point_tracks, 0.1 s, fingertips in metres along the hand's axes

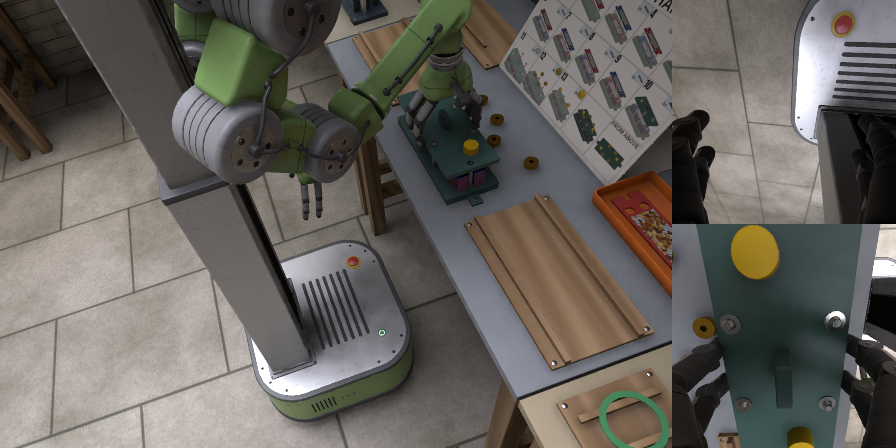R 214 -193 1030, 15 60 78, -95 32 -6, 97, tips 19 -56 147, 18 56 147, -18 56 147, -18 -56 147. L -86 -85 1454, -12 57 81, 30 80 -52, 126, tips 18 74 147, 18 -74 147, -18 -74 147, -18 74 147. Base. Camera 1601, -15 -60 -78
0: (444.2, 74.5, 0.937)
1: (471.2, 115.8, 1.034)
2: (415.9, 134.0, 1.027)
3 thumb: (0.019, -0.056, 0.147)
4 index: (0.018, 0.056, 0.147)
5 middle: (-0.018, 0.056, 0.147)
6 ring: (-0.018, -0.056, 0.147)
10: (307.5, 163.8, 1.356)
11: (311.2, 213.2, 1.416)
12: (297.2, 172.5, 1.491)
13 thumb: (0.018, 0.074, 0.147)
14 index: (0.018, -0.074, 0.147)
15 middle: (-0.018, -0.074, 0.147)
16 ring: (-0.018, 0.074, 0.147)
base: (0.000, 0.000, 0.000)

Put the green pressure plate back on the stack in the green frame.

0: (444.1, 78.6, 0.944)
1: (467.6, 120.3, 1.040)
2: (419.7, 136.1, 1.034)
3 thumb: (0.019, -0.013, 0.141)
4 index: (0.018, -0.007, 0.131)
5 middle: (-0.018, -0.008, 0.129)
6 ring: (-0.018, 0.007, 0.129)
